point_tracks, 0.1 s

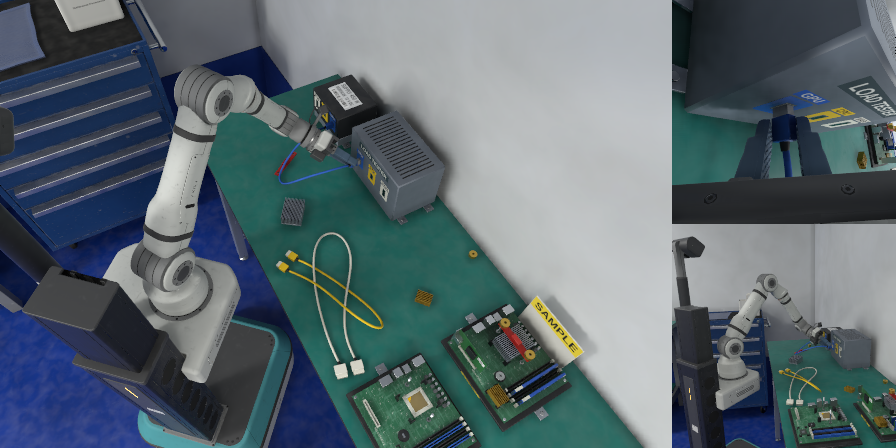R 44 -177 1390, 84 48 26, 31 -2 -95, 21. Base. Camera 1142, 2 -55 -84
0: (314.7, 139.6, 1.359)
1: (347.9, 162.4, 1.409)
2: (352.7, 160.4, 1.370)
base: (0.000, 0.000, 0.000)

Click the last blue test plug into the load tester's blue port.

0: (315.9, 139.3, 1.360)
1: (350.2, 161.6, 1.400)
2: (352.6, 160.6, 1.381)
